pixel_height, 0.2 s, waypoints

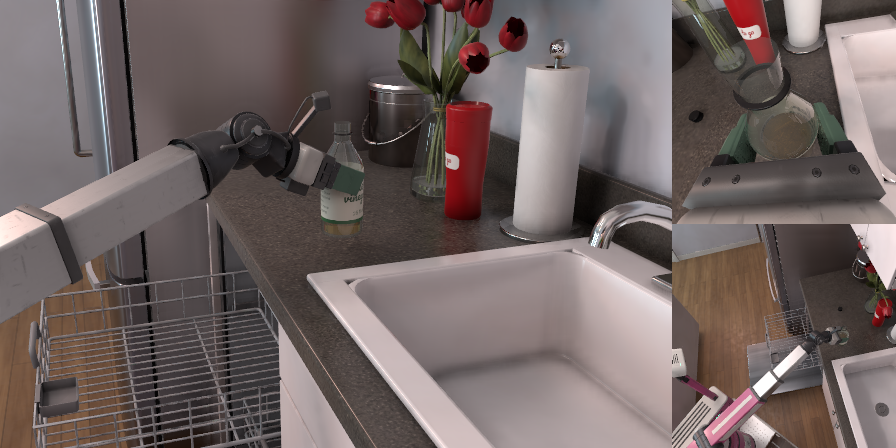R 11 311 1135, 81 41 42, 46 1 -89, 68. Camera 788, 0 33 95, 100 0 0

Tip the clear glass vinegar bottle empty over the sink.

R361165500500505500490
